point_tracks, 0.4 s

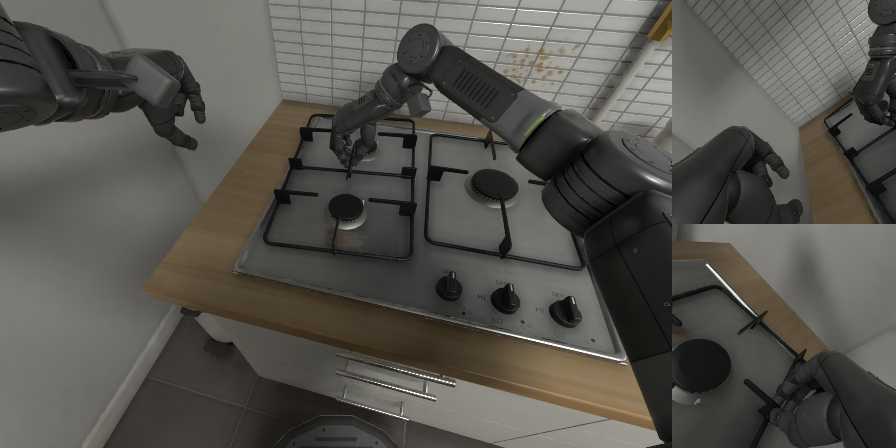R 32 -129 602, -1 63 78, -100 -4 1, 0, tips 17 43 123, 22 56 125, 5 54 124, -12 53 121, -28 53 110. L -188 -128 395, 5 34 94, -13 93 -33, 14, tips 15 -26 124, 15 -67 125, 7 -43 74, -10 -40 66, -22 -40 59. Base. Head 0 45. Camera 610, 0 -64 -76
0: (354.6, 103.2, 0.509)
1: (355.7, 159.2, 0.602)
2: (345.8, 158.9, 0.603)
3: (0.017, 0.043, 0.123)
4: (0.022, 0.056, 0.125)
5: (0.005, 0.054, 0.124)
6: (-0.012, 0.053, 0.121)
7: (-0.028, 0.053, 0.110)
10: (130.0, 45.3, 0.282)
11: (189.0, 137.5, 0.389)
12: (196.5, 116.2, 0.401)
13: (0.015, -0.026, 0.124)
14: (0.015, -0.067, 0.125)
15: (0.007, -0.043, 0.074)
16: (-0.010, -0.040, 0.066)
17: (-0.022, -0.040, 0.059)
base: (0.000, 0.000, 0.000)
head: (0.003, 0.785)

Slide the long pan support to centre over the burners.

0: (355.8, 98.5, 0.503)
1: (356.9, 156.1, 0.595)
2: (346.9, 155.5, 0.596)
3: (0.021, 0.081, 0.099)
4: (0.019, 0.031, 0.112)
5: (0.005, 0.044, 0.118)
6: (-0.012, 0.049, 0.119)
10: (129.5, 45.4, 0.282)
11: (188.7, 137.7, 0.389)
12: (196.3, 116.3, 0.400)
14: (0.014, -0.068, 0.125)
15: (0.006, -0.043, 0.073)
